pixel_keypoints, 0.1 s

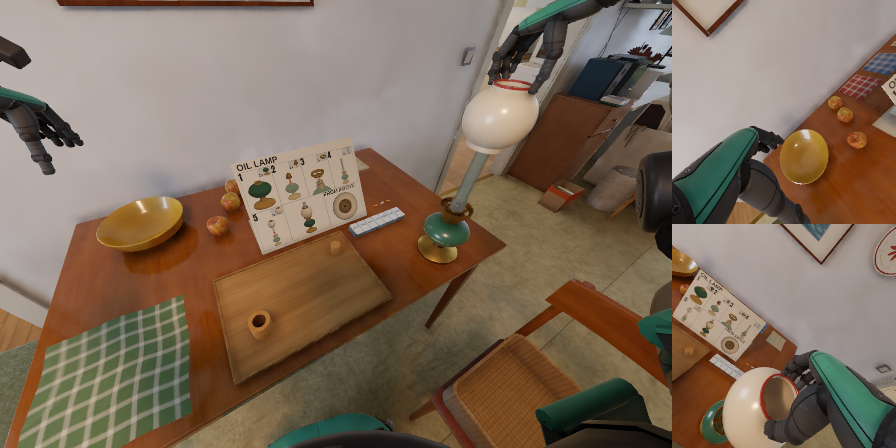R 351 -280 464, -1 72 69, -51 -60 62, 64, tips 15 7 124, 21 86 125, 4 87 126, -13 80 122, -28 82 109. L -535 -138 459, -1 72 69, 34 66 -67, 96, tips 15 12 123, 21 -106 124, 4 -106 125, -13 -107 122, -28 -104 102. Base. Head -15 41. Camera 628, 1 -72 -70

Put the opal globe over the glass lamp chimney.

R703200557684320559652307535t502531495i499482499m501489499r500497500l500499500 L167289499 B500500500
